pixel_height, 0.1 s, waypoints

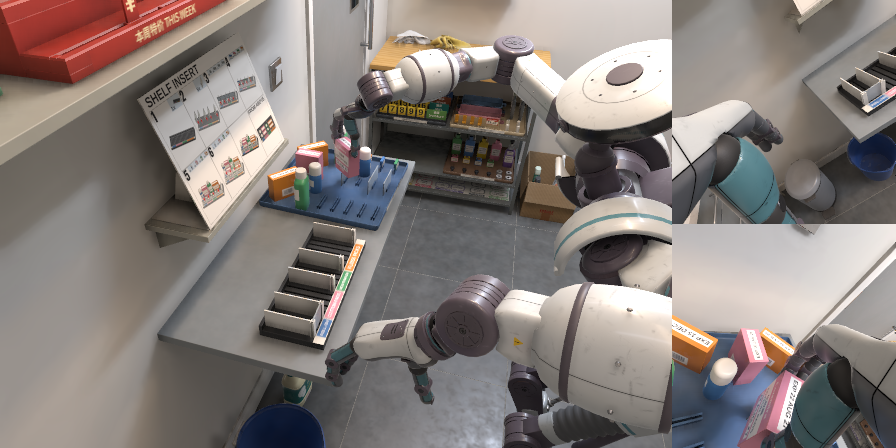R 32 800 1467, 0 100 1, -49 -1 87, 78, tips 22 10 153, 30 108 155, 6 109 154. L 75 710 511, 0 100 0, 95 0 -33, 119, tips 22 14 152, 30 -130 154, 6 -130 154. Base. Camera 972, 0 61 80, 100 0 0

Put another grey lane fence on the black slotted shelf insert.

R347146173499480501486t501517499i500489500m500494499 L382382261500500500500 B500500500
